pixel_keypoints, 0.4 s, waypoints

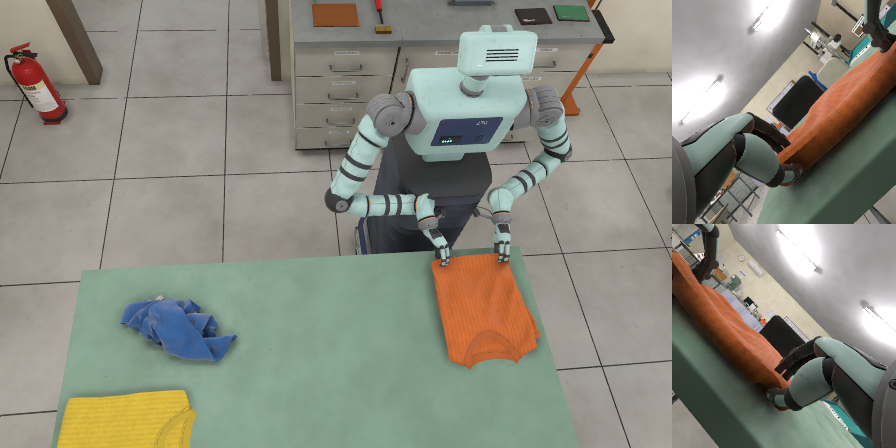R 348 124 1609, 15 92 38, 27 33 -91, 20, tips 11 22 104, 18 54 105, 3 55 106. L 542 112 1627, -3 94 35, -4 -35 94, 21, tips 13 -21 104, 17 -56 105, 3 -55 105. Base. Camera 2289, 6 -49 -87

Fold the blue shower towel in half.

R601504501600549504608558498t502496500i500506500m500506500 L666498501657543504663553498t499503500i501496500m500495500 B500500500
